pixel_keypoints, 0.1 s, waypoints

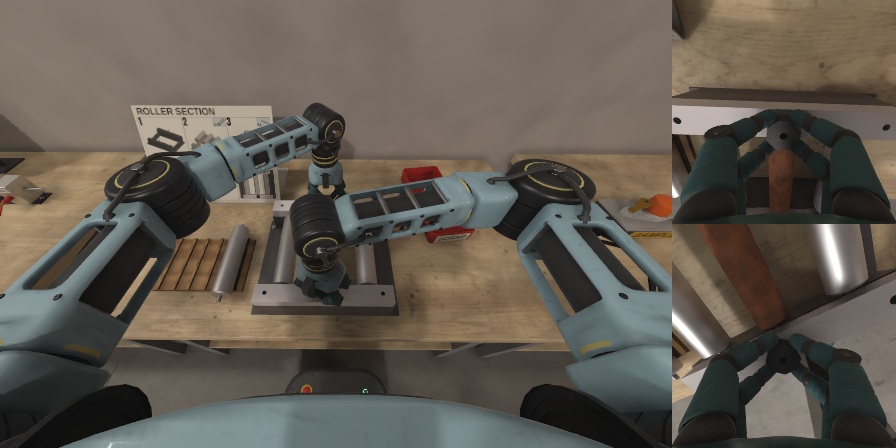R -26 138 473, 0 61 79, 90 35 -27, 10, tips 20 -13 130, 19 13 130, -19 15 130, -19 -16 131. L -25 -66 628, 0 61 80, 100 -2 1, 13, tips 19 14 130, 19 -15 130, -19 -16 130, -19 15 130. Base. Head 0 53. Camera 584, 0 -60 -80

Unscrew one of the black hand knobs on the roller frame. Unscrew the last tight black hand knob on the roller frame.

R483557494482597487491596505t499511495i500484492m500481492r500520492 L489412495493462500487466492t500492497i500515494m500515494r500484493 B500500500 E498499
